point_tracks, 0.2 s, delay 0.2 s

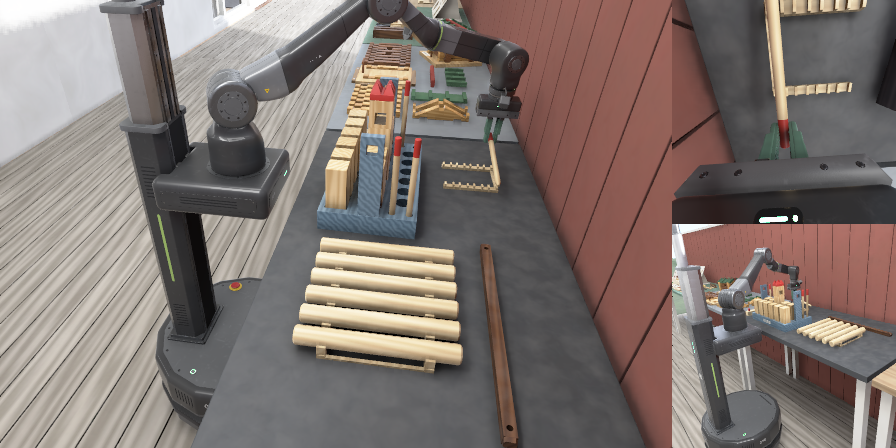R 443 -247 1362, -2 79 61, -99 -9 8, 12. Base. Camera 1454, 1 -83 -56
0: (499.1, 97.1, 1.289)
1: (495.1, 137.5, 1.361)
2: (483.5, 136.6, 1.364)
base: (0.000, 0.000, 0.000)

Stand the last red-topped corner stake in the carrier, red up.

0: (501.9, 78.8, 1.230)
1: (492.2, 114.1, 1.329)
2: (484.8, 113.5, 1.329)
